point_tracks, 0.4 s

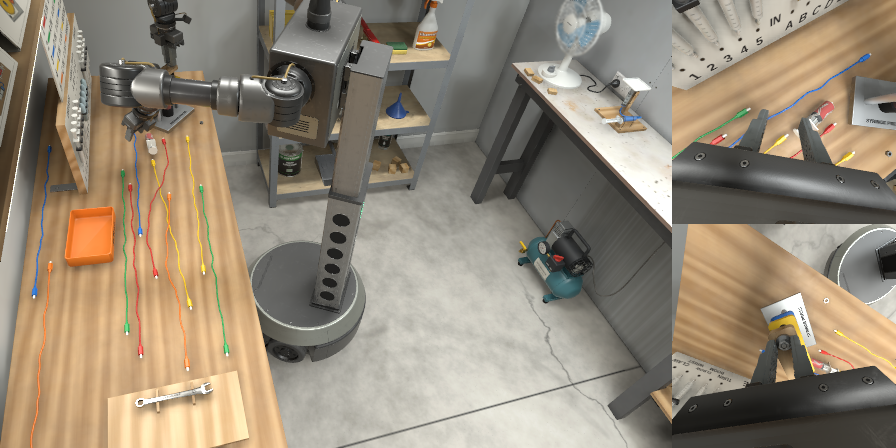R -592 -583 1801, -12 68 73, 85 45 -28, 20. L -659 -297 1649, -51 40 76, 46 -61 64, 43. Base. Camera 2050, 12 -68 -73
0: (165.0, 27.6, 1.714)
1: (165.0, 57.8, 1.807)
2: (173.4, 61.8, 1.795)
10: (141.8, 111.3, 1.558)
11: (140.5, 127.5, 1.669)
12: (126.6, 137.1, 1.629)
base: (0.000, 0.000, 0.000)

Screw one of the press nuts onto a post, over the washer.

0: (165.0, 27.7, 1.714)
1: (163.4, 59.6, 1.798)
2: (175.0, 60.2, 1.804)
10: (141.8, 111.4, 1.558)
11: (140.5, 127.5, 1.669)
12: (126.6, 137.1, 1.629)
